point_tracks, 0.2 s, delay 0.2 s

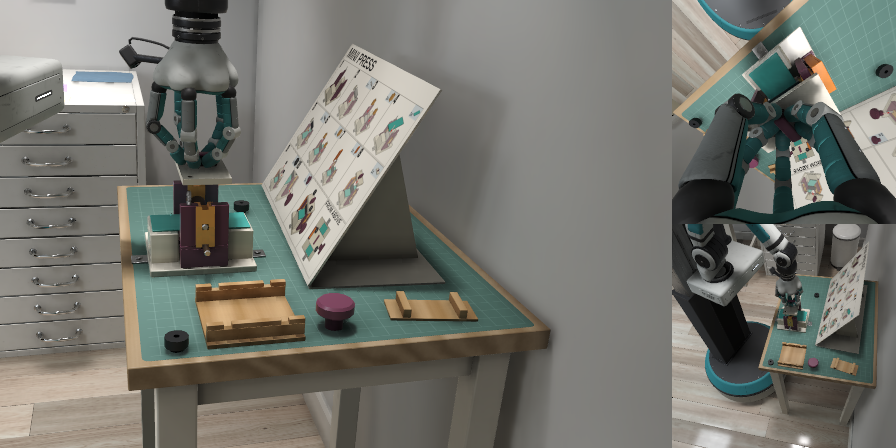R -185 -91 948, -8 93 36, 95 -4 30, 22, tips 0 -18 144, 13 -4 146, 13 15 145, -12 14 145, -12 -3 146. Base. Camera 411, 7 -93 -35
0: (195.4, 62.6, 0.904)
1: (178.7, 154.4, 0.941)
2: (210.7, 154.1, 0.954)
3: (0.000, -0.018, 0.144)
4: (0.013, -0.004, 0.146)
5: (0.013, 0.015, 0.145)
6: (-0.012, 0.014, 0.145)
7: (-0.012, -0.003, 0.146)
base: (0.000, 0.000, 0.000)

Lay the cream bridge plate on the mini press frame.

0: (194.8, 65.5, 0.905)
1: (184.0, 157.2, 0.944)
2: (204.5, 157.0, 0.952)
3: (0.000, -0.014, 0.143)
4: (-0.001, -0.005, 0.139)
5: (0.004, 0.014, 0.142)
6: (-0.002, 0.014, 0.142)
7: (0.001, -0.006, 0.139)
